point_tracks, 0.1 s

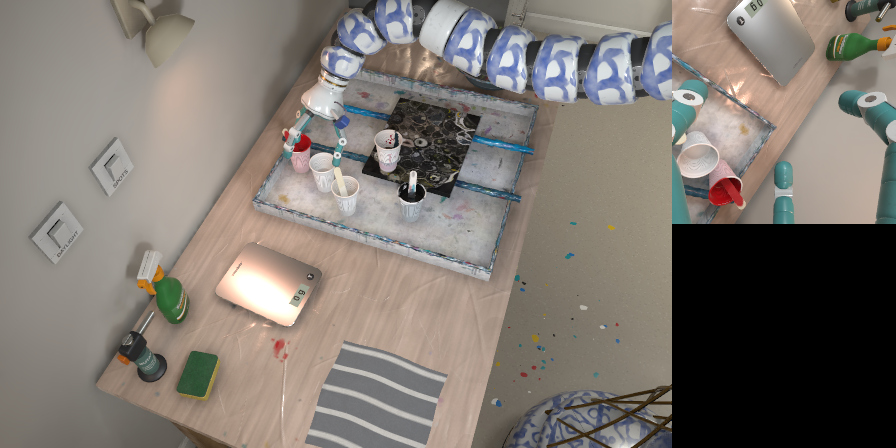R -68 -166 1191, -39 78 50, -92 -36 -15, 102, tips 0 -75 147, 50 29 147, -38 21 147. Camera 1164, -6 -58 -81
0: (324.5, 97.4, 1.131)
1: (329.5, 157.2, 1.200)
2: (277.4, 135.8, 1.181)
3: (0.000, -0.075, 0.147)
4: (0.050, 0.029, 0.147)
5: (-0.038, 0.021, 0.147)

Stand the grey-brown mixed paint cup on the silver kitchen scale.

0: (340.2, 92.8, 1.157)
1: (335.6, 153.9, 1.213)
2: (289.3, 123.4, 1.208)
3: (0.000, -0.074, 0.147)
4: (0.051, 0.029, 0.147)
